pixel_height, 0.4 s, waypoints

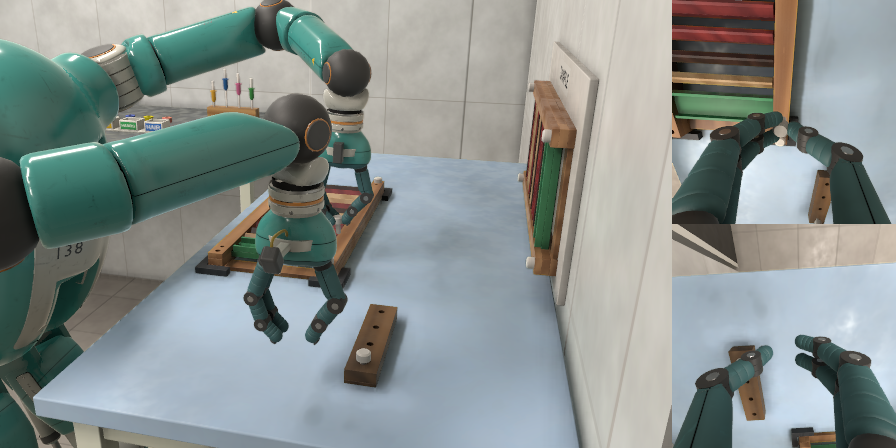R -43 375 652, -2 100 1, -97 -2 24, 24, tips 0 -21 146, 12 20 146, -12 20 147. L 10 363 1003, -3 100 0, 97 3 -23, 5, tips 0 11 144, 12 -10 146, -12 -12 147. Base. Camera 458, 0 35 94, 100 -1 0

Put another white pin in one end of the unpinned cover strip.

R308325084500500500500t500500500i500500500m500500500 L327196095501500501495t500475486i500521489m500526487 B500500500
